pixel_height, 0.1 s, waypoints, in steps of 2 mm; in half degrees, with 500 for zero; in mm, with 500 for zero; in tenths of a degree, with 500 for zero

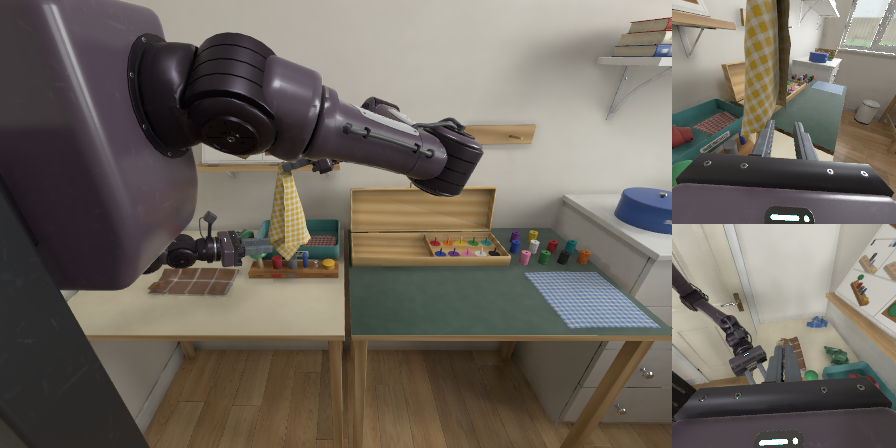R -132 254 786, -94 34 9, 10 0 99, 2. L -202 454 714, 88 21 43, 44 0 -90, 27. Base. Camera 1482, -1 48 88, 100 2 0

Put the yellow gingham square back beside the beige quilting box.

R287166614500501500503 L266245514499500499500 B500500500
